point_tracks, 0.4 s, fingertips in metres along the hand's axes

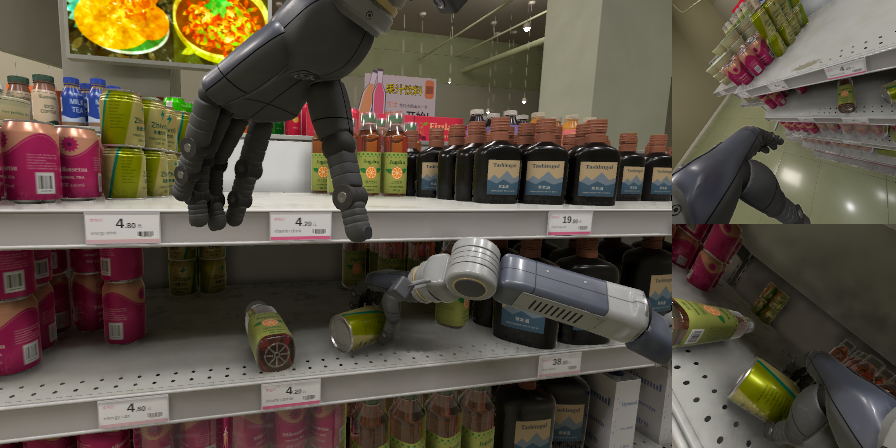R 59 176 690, -28 84 46, -55 -53 65, 59, tips 15 6 125, 21 80 125, 4 80 125, -12 76 121, -28 77 109. L -36 -5 275, -2 99 12, 85 8 -52, 96, tips 15 12 123, 21 -106 124, 4 -106 125, -13 -107 122, -28 -104 102. Camera 299, 2 -99 -13
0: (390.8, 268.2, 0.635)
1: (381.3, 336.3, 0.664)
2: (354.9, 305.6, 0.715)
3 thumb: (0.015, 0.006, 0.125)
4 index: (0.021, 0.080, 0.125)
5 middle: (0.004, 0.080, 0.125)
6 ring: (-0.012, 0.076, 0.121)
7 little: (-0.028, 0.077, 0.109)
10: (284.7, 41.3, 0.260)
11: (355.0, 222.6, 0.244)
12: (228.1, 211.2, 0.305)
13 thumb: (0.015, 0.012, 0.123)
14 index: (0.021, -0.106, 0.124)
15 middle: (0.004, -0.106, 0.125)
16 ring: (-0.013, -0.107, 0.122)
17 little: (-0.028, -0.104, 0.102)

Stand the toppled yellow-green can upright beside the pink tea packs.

0: (386.8, 260.1, 0.618)
1: (371.6, 321.0, 0.668)
2: (351.2, 294.3, 0.704)
3 thumb: (0.017, 0.038, 0.120)
4 index: (0.020, 0.061, 0.122)
5 middle: (0.004, 0.070, 0.123)
6 ring: (-0.012, 0.072, 0.120)
7 little: (-0.028, 0.076, 0.109)
10: (284.9, 41.0, 0.260)
11: (355.2, 222.7, 0.244)
12: (228.1, 211.0, 0.305)
